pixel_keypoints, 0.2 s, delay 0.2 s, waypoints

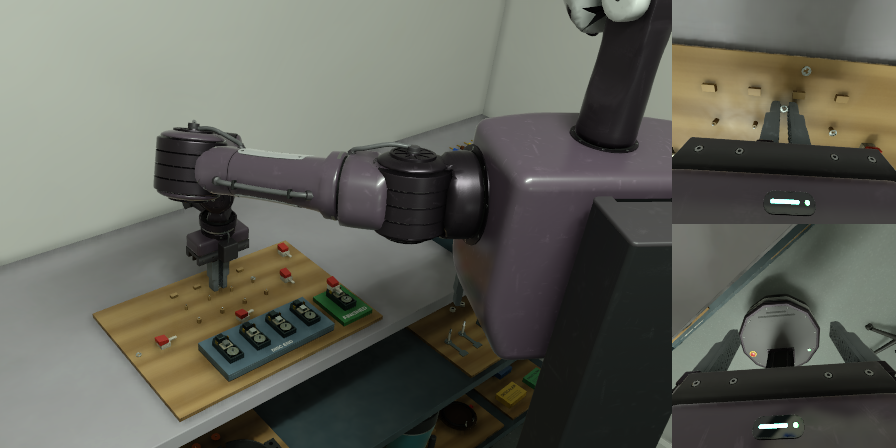R 293 142 1413, -8 84 53, 99 -1 17, 110. L -229 113 1414, -8 84 53, 76 -29 58, 9. Base. Camera 888, 8 -84 -53

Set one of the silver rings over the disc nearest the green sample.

R661532500617609500680606500 L392493483396570482387575484 B500500500
